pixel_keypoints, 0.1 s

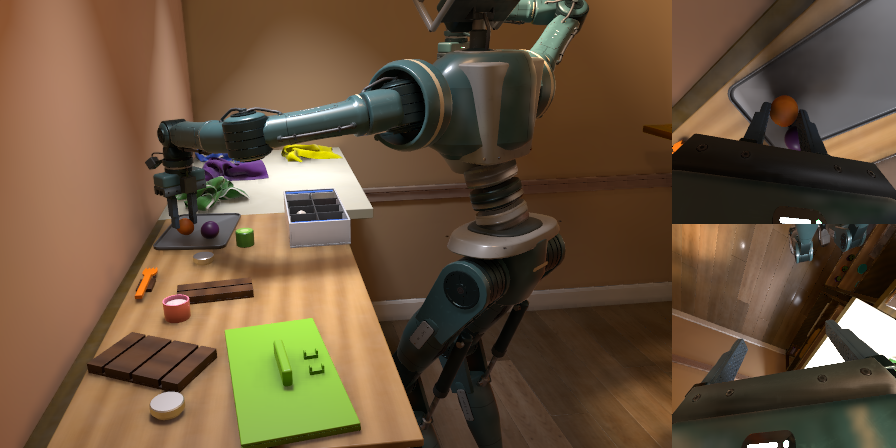R 339 -396 1686, 2 95 32, -72 24 -65, 110. L -361 -8 1398, 2 95 32, 69 -24 68, 37. Base. Camera 1332, -2 -95 -32

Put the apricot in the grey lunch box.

R618228500 L342398491357470490338477493 B500500500
